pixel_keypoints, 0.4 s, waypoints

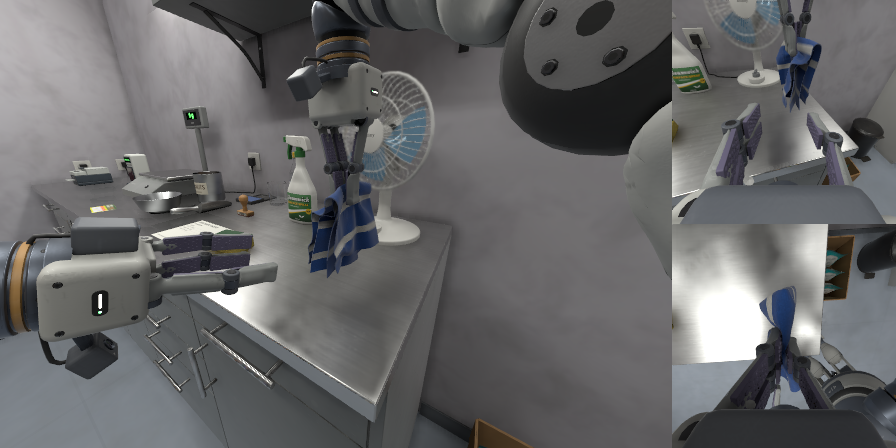R 16 -46 323, 5 94 35, 80 17 -57, 5. L -105 44 267, 71 1 70, 68 26 -69, 59. Camera 1160, 0 -94 -34

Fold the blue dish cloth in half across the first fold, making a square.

R513295455502439481517446462 L297607506450582488419543493
